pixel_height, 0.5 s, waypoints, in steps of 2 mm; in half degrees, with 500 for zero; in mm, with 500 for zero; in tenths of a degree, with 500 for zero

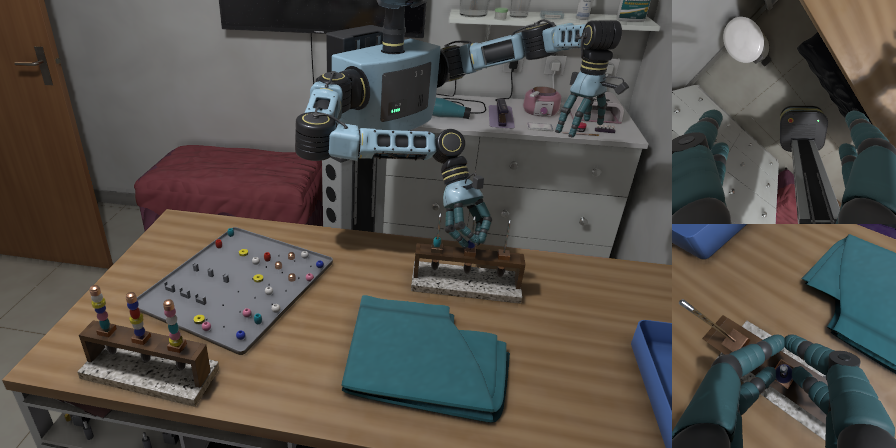R 307 673 1041, 24 76 -61, -93 0 -37, 0, tips 19 -6 131, 19 7 130, -19 15 131, -19 -15 131. L 623 518 1343, 0 100 0, -78 0 -62, 112, tips 19 66 131, 19 -66 131, -19 -66 131, -19 66 131. Base. Camera 1657, 0 52 86, 100 0 0

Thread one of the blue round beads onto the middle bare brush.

R473240490500500500504t500493500i500505500m500501499r500500499 L579123570500500500500 B500500500
